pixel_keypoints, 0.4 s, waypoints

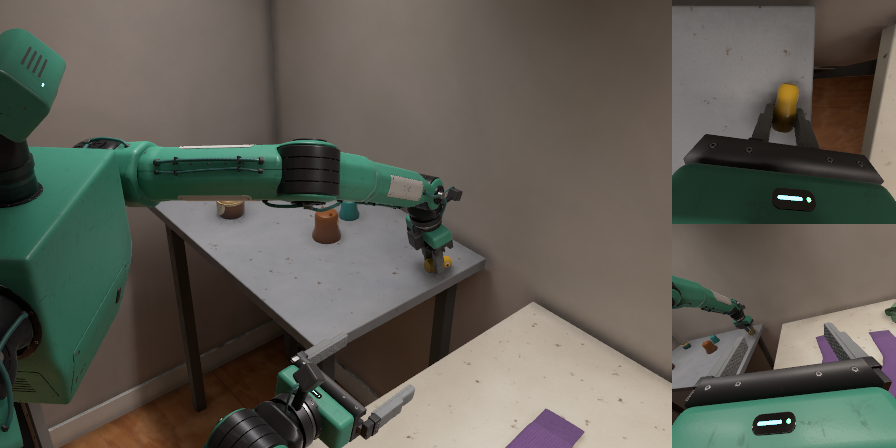R 46 191 887, 70 -31 64, 70 47 -54, 110. L 223 90 1516, 21 76 62, 47 47 -75, 29. Base. Camera 1709, 1 -85 -52

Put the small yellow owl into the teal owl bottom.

R468779500500672500571757500 L572479493583544499578537485
